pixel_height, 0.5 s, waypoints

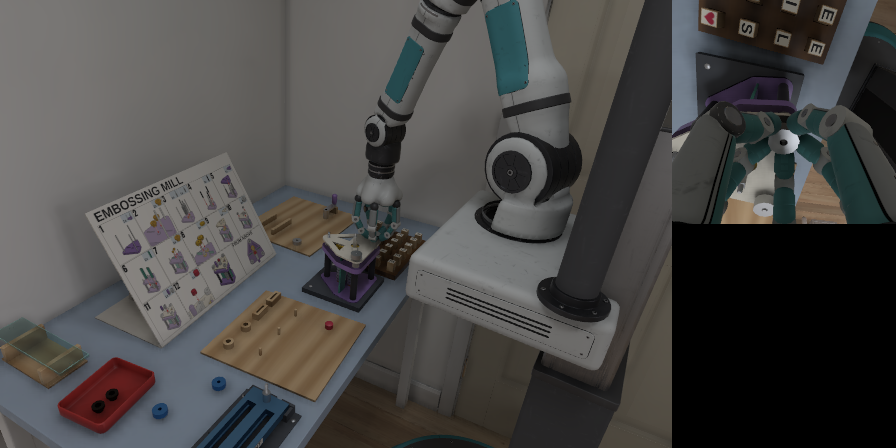R 122 540 994, 1 100 0, 34 0 -94, 21, tips 0 -18 146, 17 -5 146, 11 15 146, -11 16 146, -18 -5 146. Base. Camera 686, 2 46 89, 100 -5 0

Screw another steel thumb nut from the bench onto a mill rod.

R375232145501610500485t500510495i488505494m489486490r508490493l515505492 B500500500
